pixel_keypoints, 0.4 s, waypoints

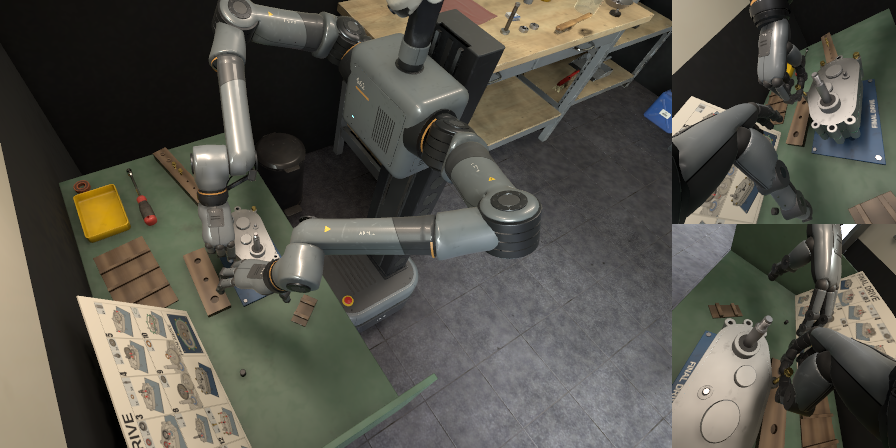R -262 57 964, -17 50 85, 18 86 -47, 0, tips 17 36 107, 24 52 109, 6 44 68, -13 41 60. L -174 142 892, -11 56 82, 94 32 -10, 96, tips 17 22 117, 30 -115 118, 6 -116 119, -19 -116 116. Base. Camera 1807, 10 -57 -82

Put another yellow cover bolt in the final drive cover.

R384491514390529508391539506t501502499i500497499m500500499r500501500 L418555500t500500500i501499500m500501500r500501500 B500500500
